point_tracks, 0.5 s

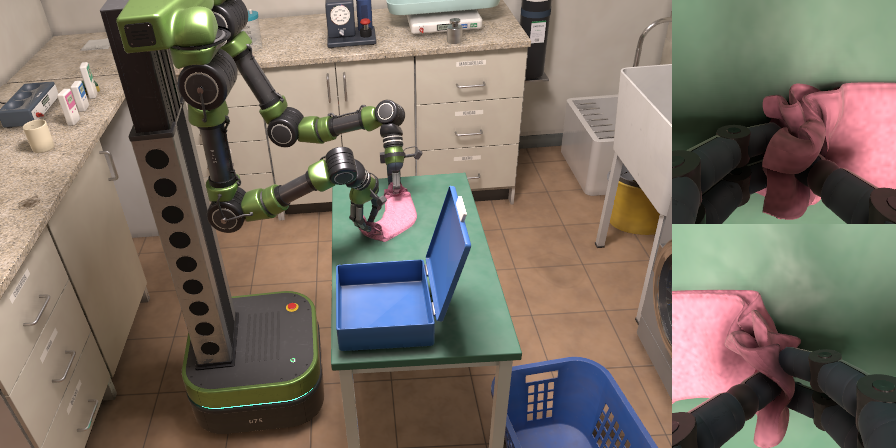R 87 1 1803, 10 81 59, -73 46 -51, 0, tips 0 -9 144, 12 5 147, -12 5 146. L 184 -104 1991, 9 82 56, 3 56 -83, 0, tips 0 8 144, 12 -9 146, -12 -8 146. Camera 1928, -8 -81 -58
0: (363.0, 187.2, 1.733)
1: (368.6, 221.6, 1.808)
2: (363.5, 224.9, 1.798)
3: (0.000, -0.009, 0.144)
4: (0.012, 0.005, 0.147)
5: (-0.012, 0.005, 0.146)
10: (393.1, 154.8, 1.924)
11: (395.0, 190.8, 1.983)
12: (394.3, 187.5, 1.999)
13: (0.000, 0.008, 0.144)
14: (0.012, -0.009, 0.146)
15: (-0.012, -0.008, 0.146)

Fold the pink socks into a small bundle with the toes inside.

0: (379.2, 182.9, 1.776)
1: (382.7, 216.7, 1.852)
2: (379.0, 220.2, 1.839)
3: (0.000, 0.011, 0.133)
4: (0.012, -0.012, 0.138)
5: (-0.012, -0.011, 0.138)
10: (393.0, 156.0, 1.926)
11: (394.7, 191.9, 1.985)
12: (394.0, 188.5, 2.002)
13: (0.000, -0.012, 0.133)
14: (0.012, 0.007, 0.139)
15: (-0.012, 0.009, 0.138)
